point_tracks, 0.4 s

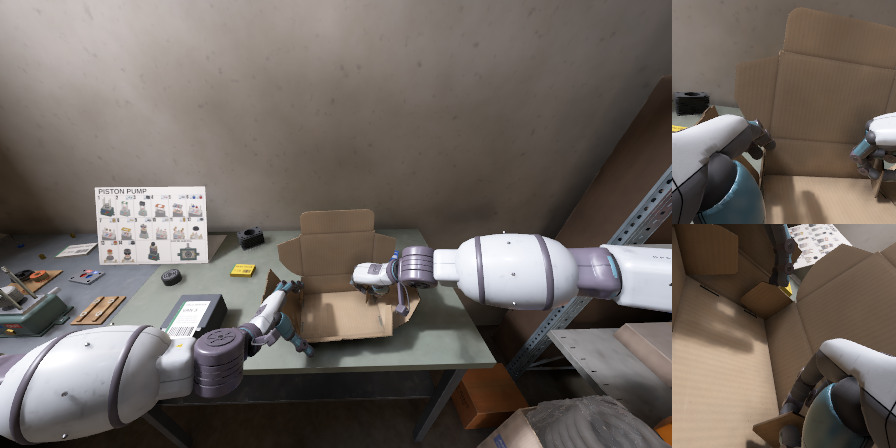R 102 218 733, 8 63 77, -87 -33 37, 0, tips 21 47 133, 28 64 136, 9 56 75. L -84 253 624, 62 45 64, 26 66 -71, 119, tips 22 34 140, 30 -149 140, 5 -149 141. Base. Head 0 33. Camera 622, 0 -84 -54
0: (367.6, 273.5, 0.640)
1: (369.5, 291.9, 0.729)
2: (363.8, 289.2, 0.736)
3: (0.021, 0.047, 0.133)
4: (0.028, 0.064, 0.136)
5: (0.009, 0.056, 0.075)
10: (269.2, 305.9, 0.547)
11: (308.9, 341.2, 0.575)
12: (300.8, 293.0, 0.673)
13: (0.022, 0.034, 0.140)
14: (0.030, -0.149, 0.140)
15: (0.005, -0.149, 0.141)
base: (0.000, 0.000, 0.000)
head: (-0.001, 0.575)

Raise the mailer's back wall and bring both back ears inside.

0: (367.8, 275.0, 0.645)
1: (369.6, 293.8, 0.733)
2: (363.9, 291.1, 0.740)
3: (0.026, 0.061, 0.126)
4: (0.031, 0.050, 0.126)
5: (0.009, 0.055, 0.079)
10: (284.9, 303.0, 0.556)
11: (325.5, 333.0, 0.593)
12: (307.9, 290.4, 0.689)
13: (0.021, 0.033, 0.140)
15: (0.006, -0.150, 0.141)
